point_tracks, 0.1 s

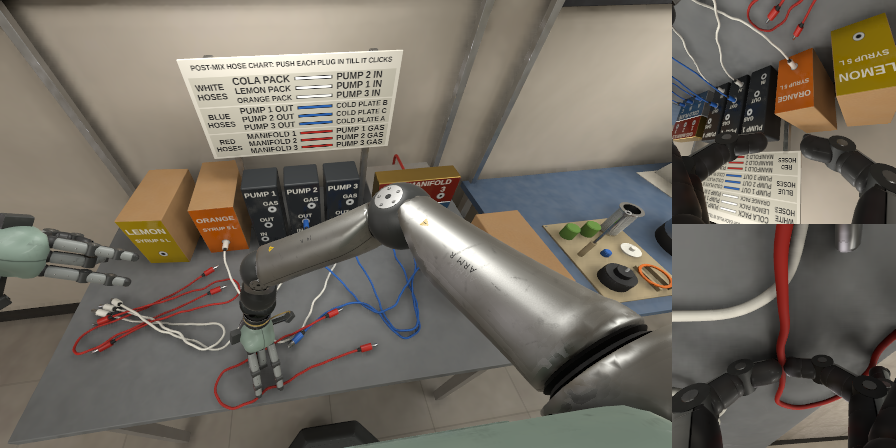R -208 337 690, -20 84 51, 59 52 -62, 1, tips 0 -11 128, 23 99 132, 0 7 131, -23 84 142. L -441 44 507, 31 6 95, -88 -35 31, 25, tips 0 22 129, 23 -101 130, 0 -21 130, -23 -101 131. Base. Camera 741, 0 -67 -74
0: (255.0, 325.9, 0.629)
1: (250.8, 353.3, 0.696)
2: (254.1, 360.1, 0.683)
3: (0.000, -0.011, 0.128)
4: (0.023, 0.099, 0.132)
5: (0.000, 0.007, 0.131)
6: (-0.023, 0.084, 0.142)
10: (2.9, 248.6, 0.394)
11: (90.2, 242.0, 0.514)
12: (105.2, 251.1, 0.500)
13: (0.000, 0.022, 0.129)
14: (0.023, -0.101, 0.130)
15: (0.000, -0.021, 0.130)
16: (-0.023, -0.101, 0.131)
base: (0.000, 0.000, 0.000)

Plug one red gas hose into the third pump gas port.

0: (255.5, 326.7, 0.630)
1: (251.1, 353.9, 0.698)
2: (254.3, 360.4, 0.686)
3: (0.000, -0.007, 0.126)
4: (0.023, 0.093, 0.137)
5: (0.000, -0.003, 0.125)
10: (3.0, 248.5, 0.394)
11: (90.3, 242.0, 0.515)
12: (105.2, 251.0, 0.501)
14: (0.023, -0.102, 0.129)
16: (-0.023, -0.104, 0.128)
